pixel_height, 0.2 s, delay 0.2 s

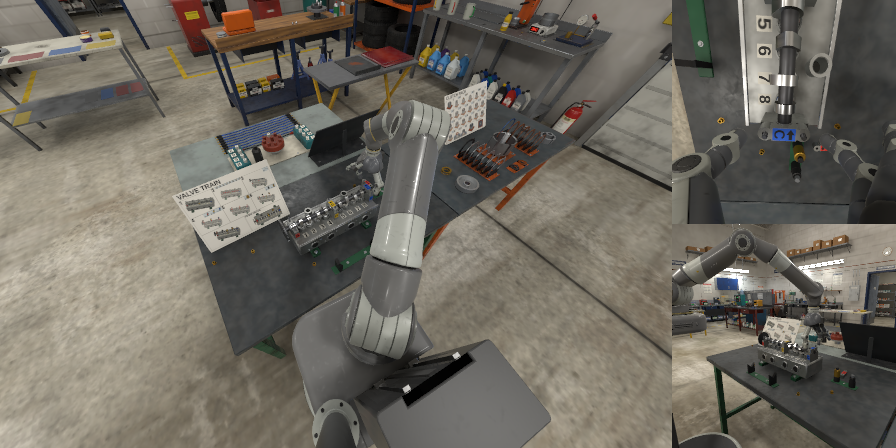R 150 757 768, 0 100 1, -53 0 85, 98, tips 0 -62 176, 30 123 158, 0 60 178, -30 123 158. Base. Head -26 55. Camera 959, 0 82 58, 100 0 0

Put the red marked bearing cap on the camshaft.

R367181213500500500499t500500500i500501499m500500500r500502499 B500500500 E501500
